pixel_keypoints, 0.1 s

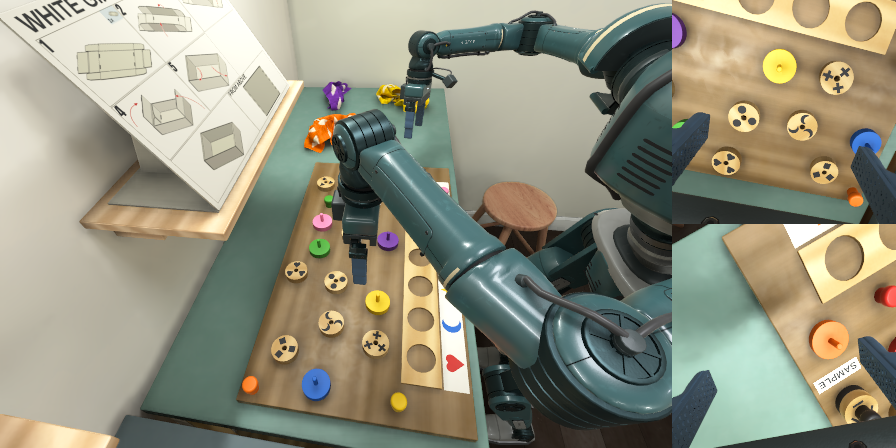R 222 -276 947, 1 83 56, -43 51 -75, 110. L 47 40 556, 6 68 73, -16 73 -67, 110. Base. Camera 658, -6 -68 -73

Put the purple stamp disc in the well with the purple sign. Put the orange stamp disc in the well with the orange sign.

R574298481574353488565378487 L526454500 B500500500
